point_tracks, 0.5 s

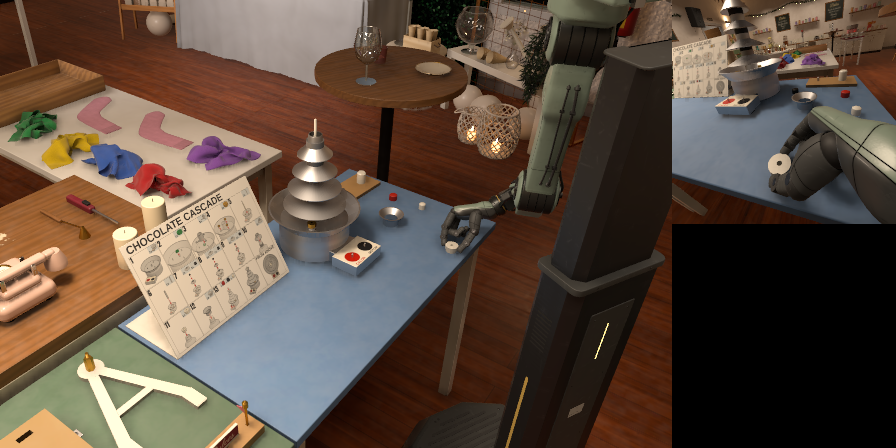R 352 59 1873, -43 90 -6, -80 -35 48, 19, tips 19 28 149, 20 81 151, 8 53 89, -13 48 79. Base. Camera 1113, 3 -83 -56
0: (468.3, 206.8, 1.880)
1: (457.5, 244.9, 1.863)
2: (445.9, 240.1, 1.882)
3: (0.019, 0.028, 0.149)
4: (0.020, 0.081, 0.151)
5: (0.008, 0.053, 0.089)
6: (-0.013, 0.048, 0.079)
base: (0.000, 0.000, 0.000)

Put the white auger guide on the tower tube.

0: (468.3, 205.9, 1.878)
1: (454.8, 243.0, 1.866)
2: (448.3, 240.3, 1.876)
3: (0.021, 0.051, 0.144)
4: (0.023, 0.059, 0.144)
5: (0.008, 0.052, 0.082)
6: (-0.013, 0.048, 0.074)
